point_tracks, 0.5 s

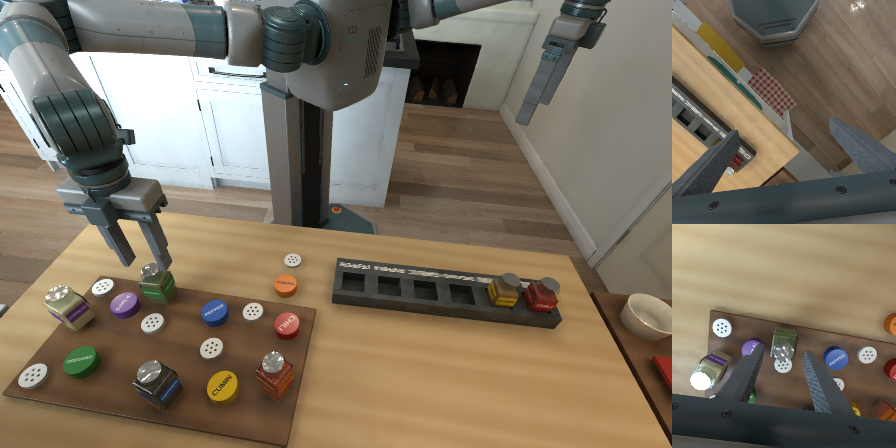R -335 63 594, -5 73 68, 99 11 -4, 57. L 409 -239 691, -5 73 68, 65 -49 57, 128. Base. Camera 593, 5 -73 -68
0: (118.9, 206.6, 0.512)
1: (124.2, 256.1, 0.595)
2: (166.3, 261.0, 0.592)
10: (564.5, 42.4, 0.609)
11: (544.8, 96.4, 0.733)
12: (522.1, 117.7, 0.648)
base: (0.000, 0.000, 0.000)

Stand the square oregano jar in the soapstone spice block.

0: (124.5, 218.4, 0.529)
1: (128.6, 265.0, 0.612)
2: (169.6, 269.9, 0.609)
10: (564.4, 42.2, 0.609)
11: (544.7, 96.3, 0.733)
12: (522.0, 117.5, 0.648)
